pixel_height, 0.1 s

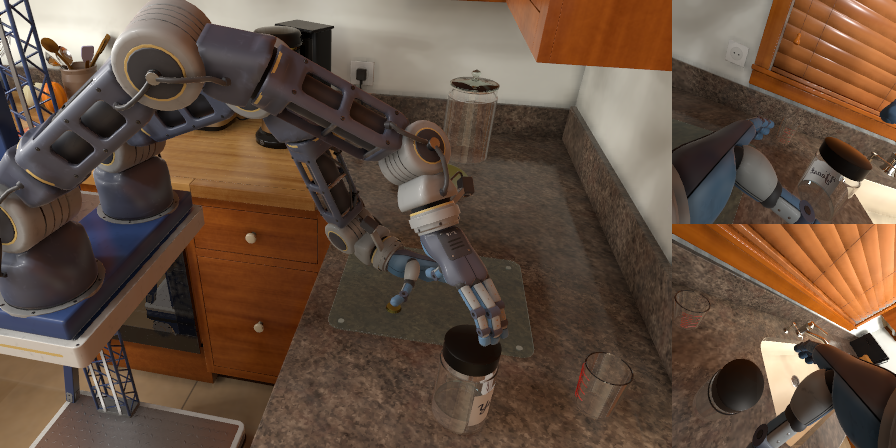R 176 454 526, 7 100 1, 45 -2 -89, 81, tips 13 -31 89, 18 110 90, 3 110 91, -11 111 88. L 176 541 641, 20 30 -93, -98 3 -20, 81, tips 12 31 89, 18 -110 90, 3 -110 91, -11 -111 87. Camera 674, 1 52 85, 100 -2 0

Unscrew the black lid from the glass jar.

R480314204499496506500t500500500i500500500m500500499r500500501 L446321106496502502500t500499500i500500499m500500500r500500501
